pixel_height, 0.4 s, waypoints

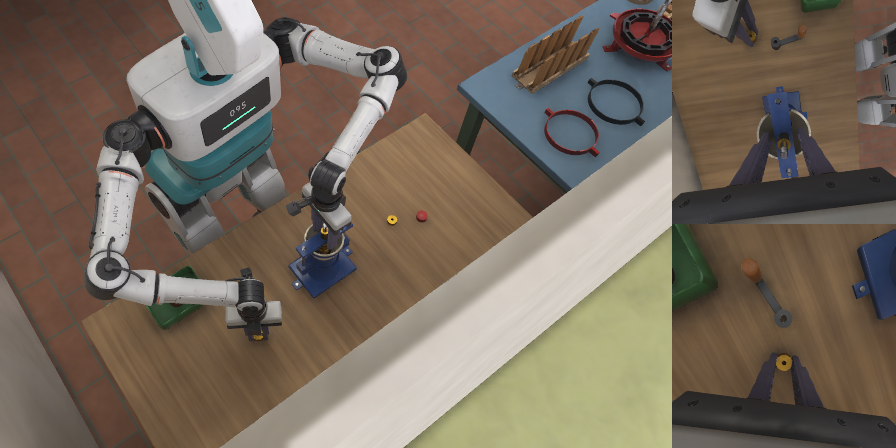R -137 1532 533, 0 100 0, 100 0 8, 26. L 29 1355 733, 0 100 0, -60 0 80, 50. Base. Camera 1546, 4 87 49, 100 -4 0

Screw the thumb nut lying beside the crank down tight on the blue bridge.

R257331033500499500474 L324230211500500500500 B500500500
